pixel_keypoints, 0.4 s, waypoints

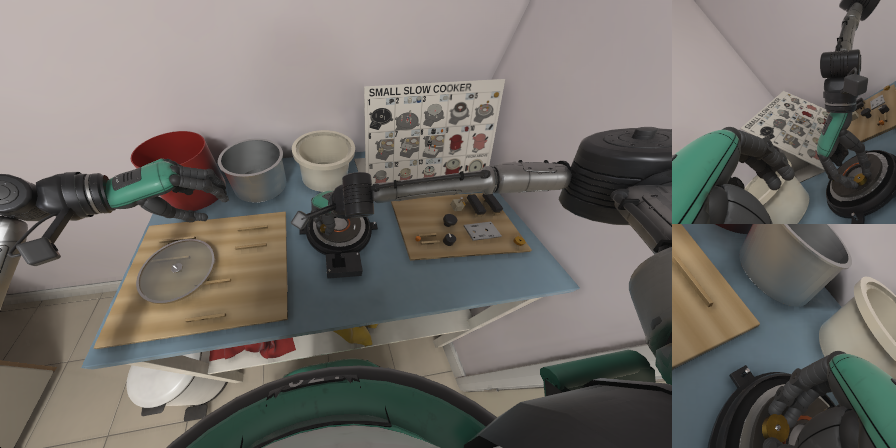R -28 7 582, -1 62 78, -48 -69 54, 17, tips 15 32 124, 24 64 125, 6 63 126, -10 42 56, -22 41 51. L -238 -35 425, 50 28 82, -72 66 21, 46, tips 15 -16 125, 24 -77 125, 6 -77 125, -10 -40 66, -21 -39 60. Base. Head -9 48. Camera 512, 1 -62 -79

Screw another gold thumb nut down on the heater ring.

R487454499487508506490499493t501513496i498490497m500491497r500502499l501499501 L296428500t500500500i500501500m500501500r500500500l500500500 B500500500
